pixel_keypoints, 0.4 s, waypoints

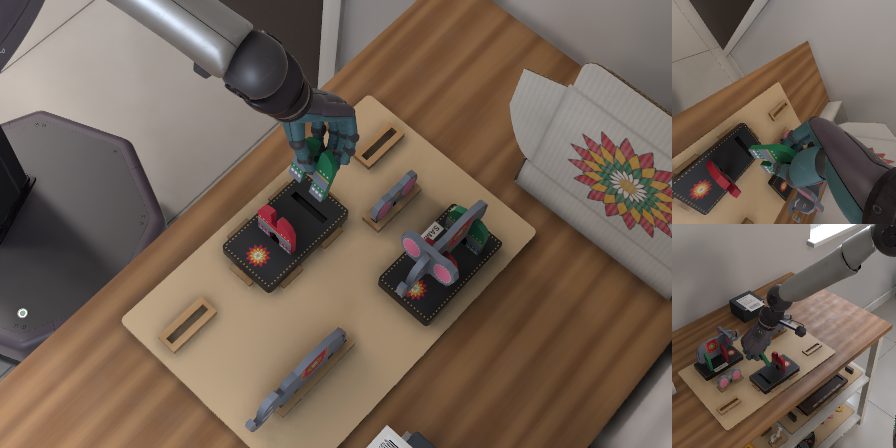R -28 -86 1311, 7 78 62, 55 -55 62, 6, tips 15 36 125, 21 57 126, 4 56 125, -13 53 122, -28 53 109. Camera 1318, 5 -41 -91

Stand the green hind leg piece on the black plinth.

R470329552475442551483430548t499513496i499492498m500498499r501497499l500500500
